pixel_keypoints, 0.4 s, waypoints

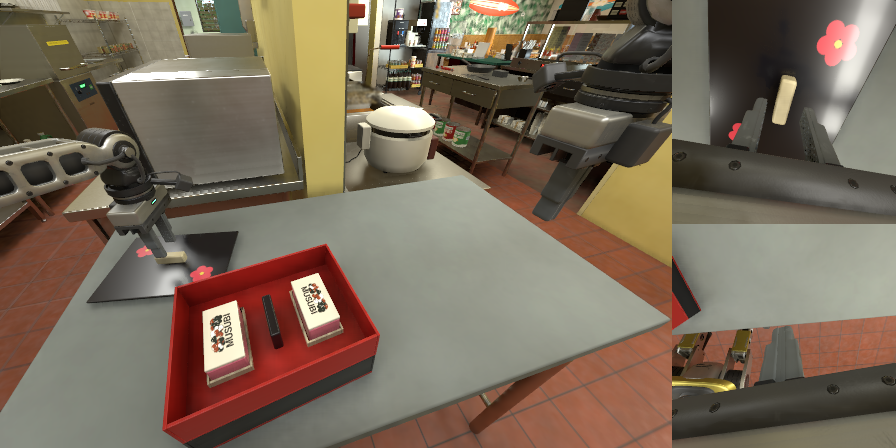R 267 -20 318, -1 78 62, 92 -24 31, 0. L -365 43 537, 0 79 62, 11 61 -78, 38. Base. Camera 430, 0 -78 -62

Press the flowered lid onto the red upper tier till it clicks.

R784318499712474499722469499 L301457500 B500500500
